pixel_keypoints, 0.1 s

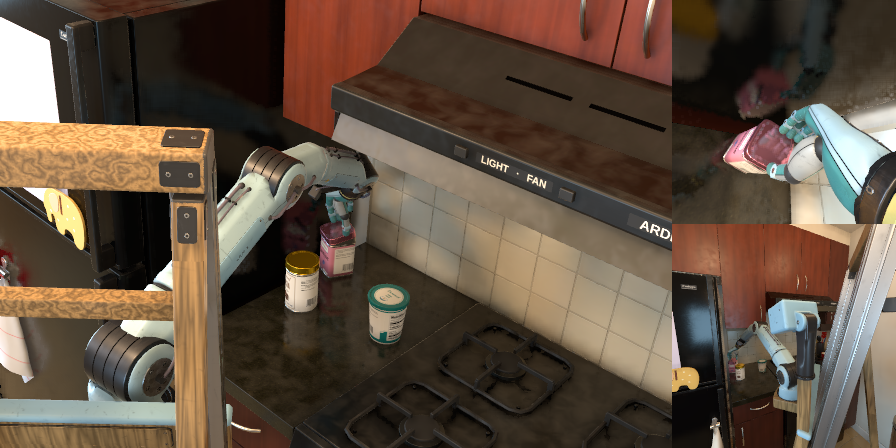R 11 -1 2146, 8 82 57, -39 -50 77, 50, tips 16 12 124, 21 77 125, 4 77 124, -12 77 122, -28 79 109. Camera 2127, 5 -86 -50

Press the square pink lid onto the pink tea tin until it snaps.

R500439501511510499499488502t499500500i500501500m500501501r500503500l500503500
